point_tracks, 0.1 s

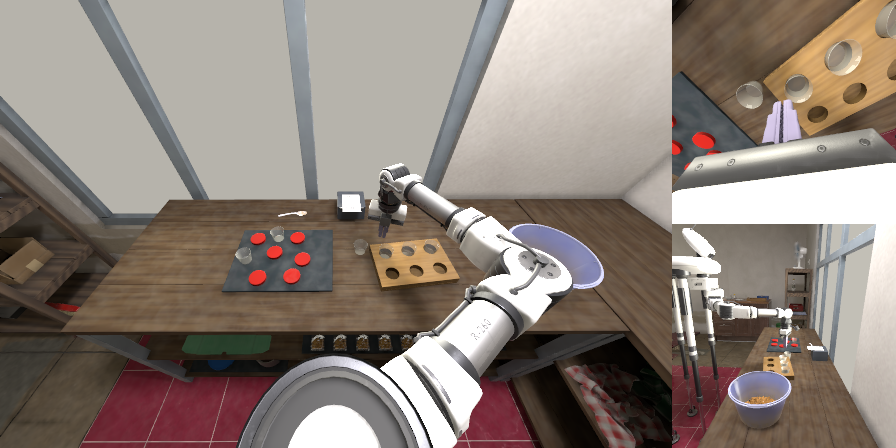R 160 32 770, 0 71 71, 96 21 -21, 2. Base. Head -1 45. Camera 1455, 0 -70 -71
0: (387.3, 205.7, 0.685)
1: (378.4, 231.6, 0.772)
2: (384.8, 233.0, 0.768)
base: (0.000, 0.000, 0.000)
head: (-0.014, 0.789)

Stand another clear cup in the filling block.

0: (386.9, 206.0, 0.686)
1: (372.3, 230.5, 0.778)
2: (390.3, 234.5, 0.764)
